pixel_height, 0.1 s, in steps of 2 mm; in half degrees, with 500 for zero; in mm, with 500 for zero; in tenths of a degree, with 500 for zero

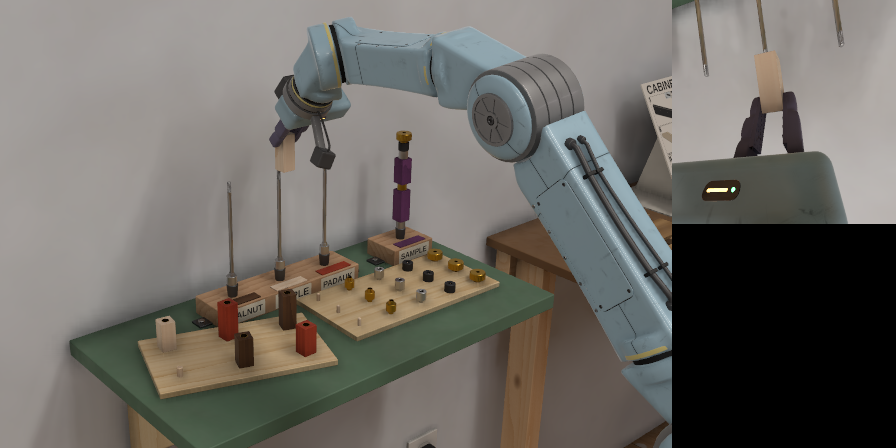R -76 444 1378, -42 76 50, -77 0 -64, 20. Base. Camera 1598, 0 39 92, 100 -1 0

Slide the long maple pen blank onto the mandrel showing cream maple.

R274131578500500500491 B500500500
